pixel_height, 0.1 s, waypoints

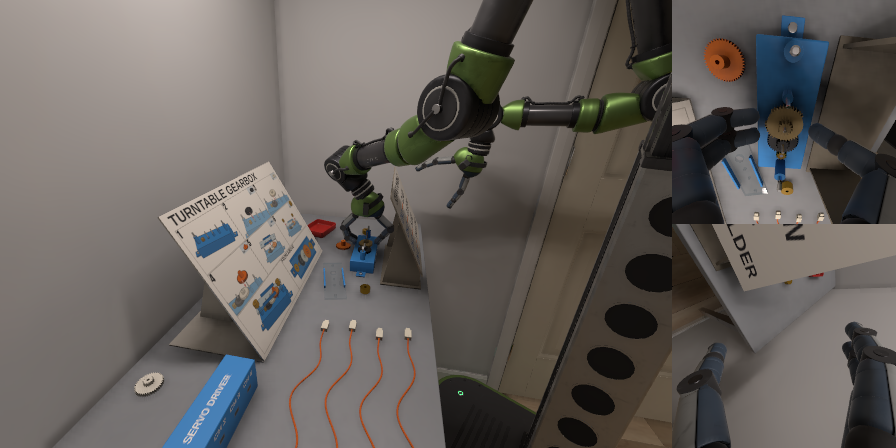R 311 261 921, -63 71 31, -63 -71 32, 126, tips 0 -75 146, 12 74 147, -12 74 147. L 88 396 789, 0 100 0, 98 0 -21, 48, tips 0 33 129, 12 -32 130, -12 -32 131. Base. Camera 443, 0 39 92, 100 -1 0

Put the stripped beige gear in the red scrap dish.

R435184181500501500500t500500500 L364242046500500500496t500496500i500504500m500503499 B500500500
